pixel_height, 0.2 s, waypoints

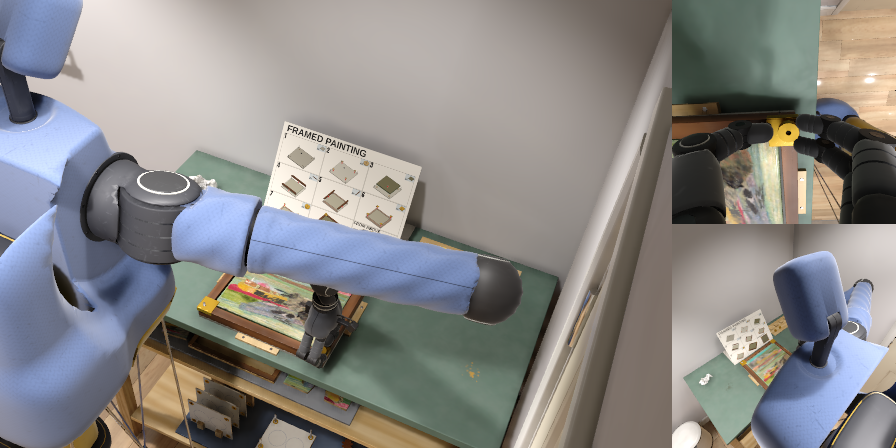R 39 1524 1118, 0 100 0, -52 0 -85, 24, tips 0 -24 158, 15 23 160, -15 23 160. Base. Camera 1571, 3 70 72, 100 -5 0

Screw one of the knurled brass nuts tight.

R321349047500452500499t500500500i500500500m500500500 B500500500
